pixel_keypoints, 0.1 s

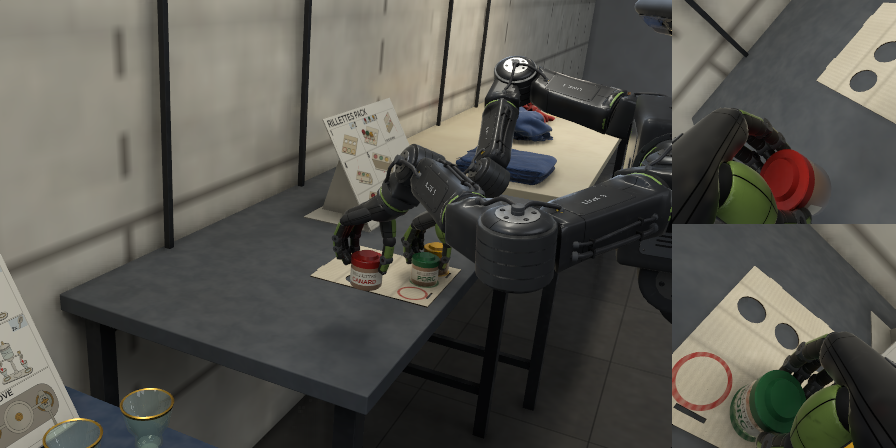R 189 77 1461, -5 94 34, -89 -20 42, 52, tips 15 13 124, 21 81 126, 4 79 125, -12 73 122, -27 75 109. L 56 64 1233, -6 94 35, 71 28 -64, 51, tips 15 -13 124, 21 -79 126, 3 -79 125, -12 -72 121, -28 -75 109. Base. Camera 1427, 5 -94 -34

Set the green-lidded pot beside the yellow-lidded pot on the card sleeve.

R594465497607553496572541499t500495500i500505500m500505500r500506500l500506500 L536456500543559504519544496t500491499i500505500m500504499r500499500l500500500 B500500500
